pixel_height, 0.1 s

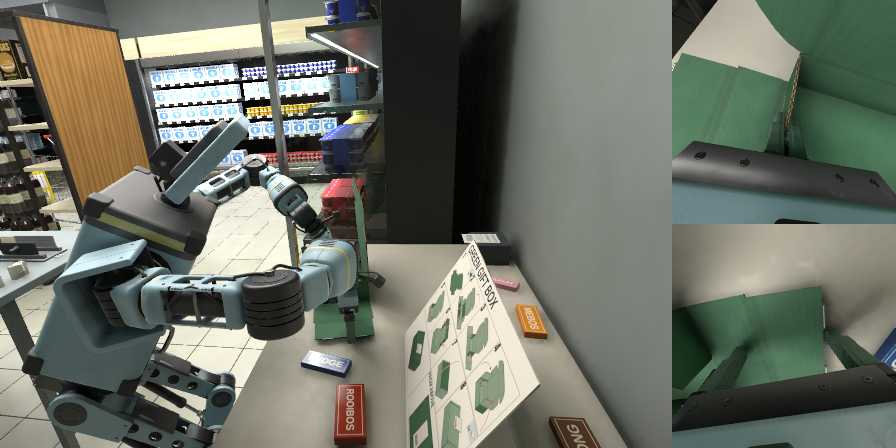R -10 588 814, 0 100 6, 7 6 -100, 110. L -23 568 1171, 55 83 7, 11 1 -99, 2. Base. Camera 604, -3 35 94, 100 7 0

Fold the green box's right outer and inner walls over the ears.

R347315027501500500499 L340259026500501502498 B500500500
